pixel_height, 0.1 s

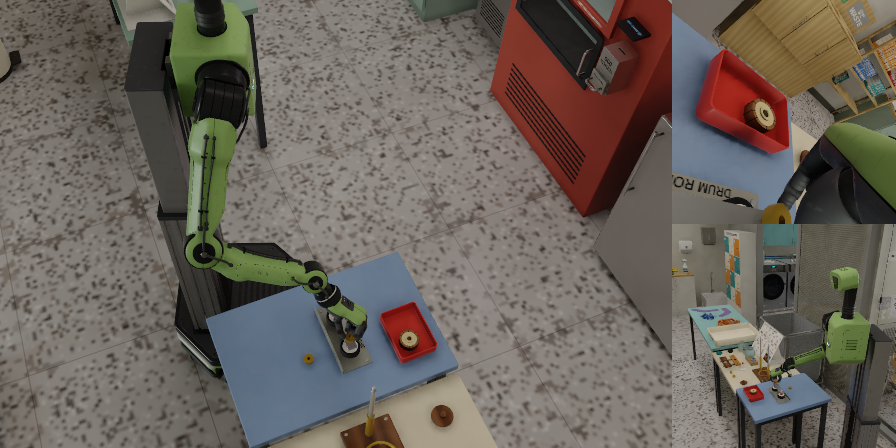R 44 1791 880, -5 93 -37, 99 0 -12, 11, tips 15 29 124, 15 65 125, 7 45 64, -10 42 56. Base. Camera 1882, 0 82 57, 100 0 0

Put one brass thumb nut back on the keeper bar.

R349336086500501500489t500513497i502487496m500499500r500500500 B500500500
